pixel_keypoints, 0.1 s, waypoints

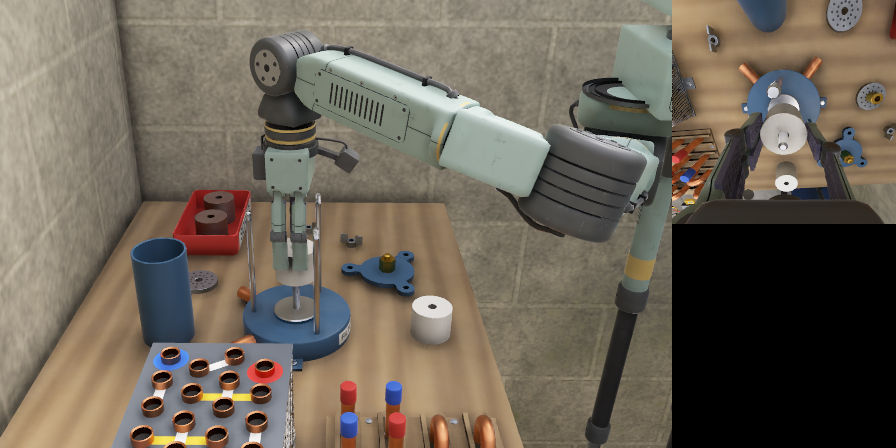R -57 29 918, 0 89 45, 9 -45 89, 54. Base. Camera 568, 0 -89 -45

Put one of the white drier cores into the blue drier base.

R455431511453571515461535508 B500500500
